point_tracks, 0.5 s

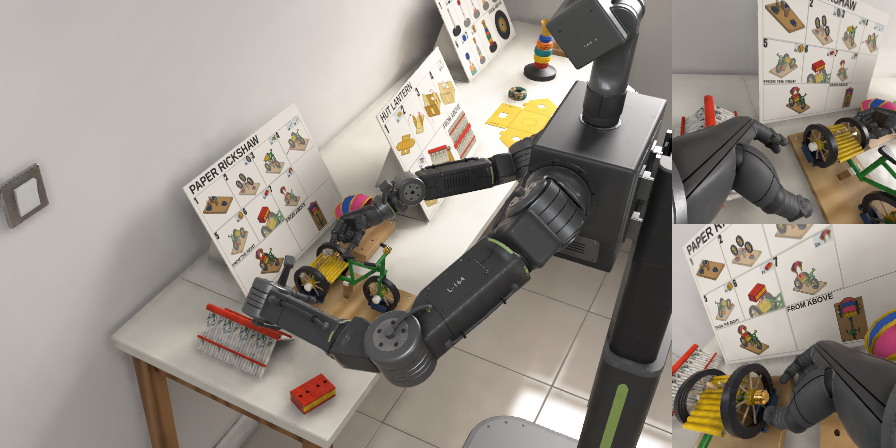R 15 50 1829, -38 85 -37, -82 -12 56, 18, tips 13 18 104, 13 61 105, 5 37 62, -8 34 56, -18 33 49. L -78 146 1617, 65 18 74, 73 9 -67, 65, tips 13 -2 105, 19 -81 107, 5 -78 105, -8 -33 55, -18 -32 50. Base. Camera 1984, 0 -80 -60
0: (361.0, 200.6, 1.874)
1: (348.6, 246.1, 1.818)
2: (334.6, 243.8, 1.840)
3: (0.013, 0.018, 0.104)
4: (0.013, 0.061, 0.105)
5: (0.005, 0.037, 0.062)
6: (-0.008, 0.034, 0.056)
7: (-0.018, 0.033, 0.049)
10: (252.5, 288.7, 1.529)
11: (311.3, 299.4, 1.588)
12: (281.5, 292.8, 1.646)
13: (0.013, -0.002, 0.105)
14: (0.019, -0.081, 0.107)
15: (0.005, -0.078, 0.105)
16: (-0.008, -0.033, 0.055)
17: (-0.018, -0.032, 0.050)
base: (0.000, 0.000, 0.000)

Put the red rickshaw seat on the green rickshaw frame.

0: (361.0, 200.6, 1.873)
1: (348.5, 246.1, 1.818)
2: (334.7, 243.8, 1.839)
3: (0.012, 0.018, 0.104)
5: (0.006, 0.036, 0.062)
7: (-0.018, 0.033, 0.050)
10: (257.2, 307.6, 1.446)
11: (309.2, 339.7, 1.506)
12: (280.3, 320.3, 1.564)
13: (0.013, 0.000, 0.105)
14: (0.020, -0.082, 0.105)
15: (0.005, -0.079, 0.105)
